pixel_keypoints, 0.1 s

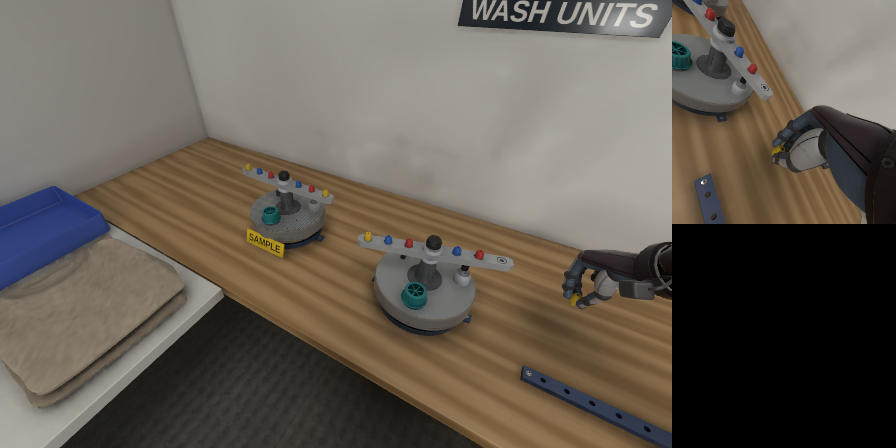R 374 113 464, 0 78 63, -1 -63 78, 5, tips 12 32 105, 20 49 106, 5 50 105, -8 36 47, -19 35 43. Base. Camera 540, 0 -78 -63

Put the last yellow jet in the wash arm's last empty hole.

R750477545715574544707560534t503520492i498489496m500493497r500500500l500500500 B500500500
